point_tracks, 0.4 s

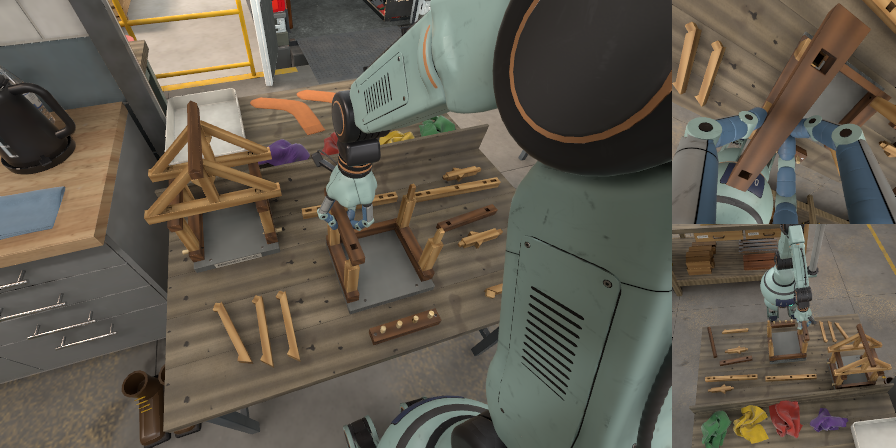R 24 -6 653, -6 62 78, 95 -21 23, 19, tips 0 -27 147, 8 9 142, -10 9 142. Base. Head -17 53. Camera 1526, 0 -61 -80
0: (351.9, 178.8, 0.559)
1: (337.6, 222.1, 0.648)
2: (354.9, 218.3, 0.657)
3: (0.000, -0.027, 0.147)
4: (0.008, 0.009, 0.142)
5: (-0.010, 0.009, 0.142)
base: (0.000, 0.000, 0.000)
head: (-0.300, 0.920)

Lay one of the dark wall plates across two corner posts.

0: (351.6, 183.6, 0.568)
1: (340.9, 224.8, 0.660)
2: (351.4, 222.5, 0.665)
3: (0.000, -0.005, 0.137)
4: (0.011, -0.005, 0.139)
5: (-0.012, -0.004, 0.140)
head: (-0.299, 0.920)
